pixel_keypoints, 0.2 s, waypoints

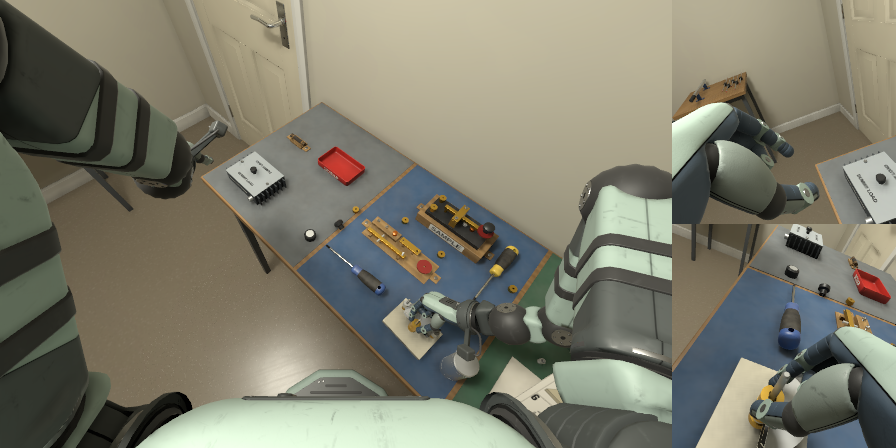R 180 221 674, -40 66 64, -49 -74 46, 8, tips 14 23 105, 13 50 106, 6 37 56, -8 35 49. L -262 -135 574, 19 -1 98, 81 57 -15, 18, tips 13 -18 105, 13 -61 106, 6 -37 62, -9 -34 55. Base. Head 0 58. Camera 747, 0 -53 -85

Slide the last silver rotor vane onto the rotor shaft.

R612604500581650502576638498t499500500i500499500m500500499r500500499 L314368500372403499356385501t500500500i500499500m500500500r500500500 B500500500 E499499
